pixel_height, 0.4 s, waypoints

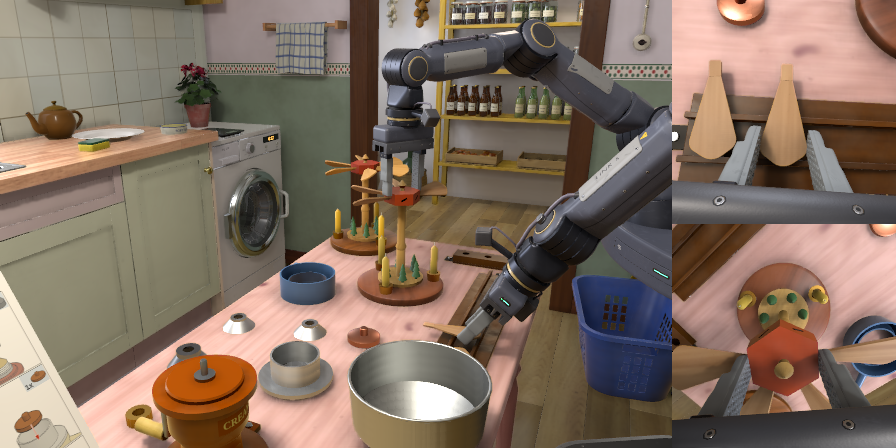R 125 267 1056, 0 100 1, -86 0 -51, 59. L 215 451 822, -51 82 27, 47 0 88, 40. Base. Camera 482, 0 31 95, 100 1 0

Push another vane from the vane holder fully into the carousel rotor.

R401186215500500500490 L469286083515501491490 B500500500
